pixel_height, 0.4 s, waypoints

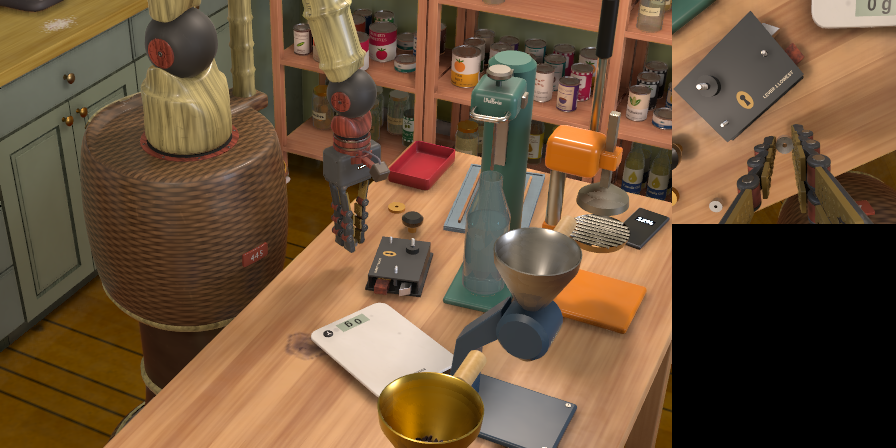R 21 1051 1630, 0 100 -1, -80 0 -61, 18. Camera 1116, 0 53 85, 100 1 0

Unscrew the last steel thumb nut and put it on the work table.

R350252025500506499494
